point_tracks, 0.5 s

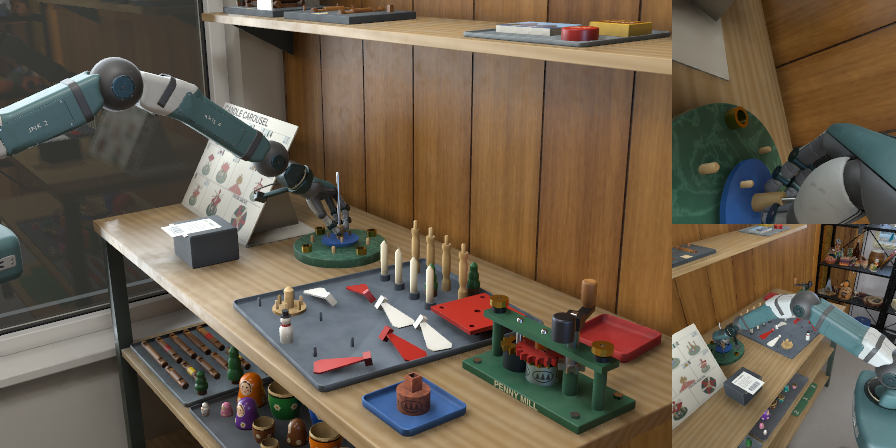R 7 8 1838, 47 87 12, 50 -37 78, 8, tips 14 35 125, 24 58 126, 6 57 125. Base. Camera 637, -3 -95 -31
0: (312.8, 179.0, 1.824)
1: (335.2, 228.7, 1.827)
2: (341.3, 224.1, 1.849)
3: (0.014, 0.035, 0.125)
4: (0.024, 0.058, 0.126)
5: (0.006, 0.057, 0.125)
base: (0.000, 0.000, 0.000)

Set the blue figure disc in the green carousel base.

0: (308.8, 174.7, 1.827)
1: (329.3, 226.0, 1.823)
2: (339.3, 218.3, 1.859)
3: (0.015, 0.026, 0.124)
4: (0.024, 0.067, 0.126)
5: (0.006, 0.067, 0.125)
